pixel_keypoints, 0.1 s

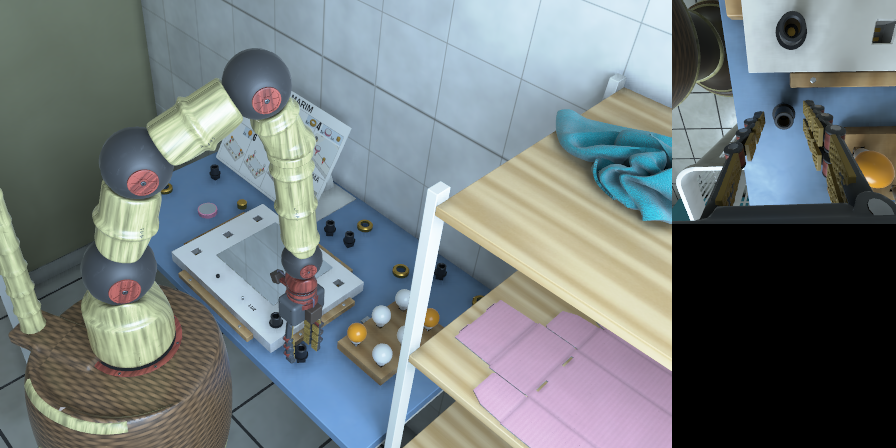R -78 276 1593, -4 75 66, 71 -45 55, 52. Base. Camera 1307, 5 -75 -66

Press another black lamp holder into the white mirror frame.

R465629501453696501476670501 B500500500
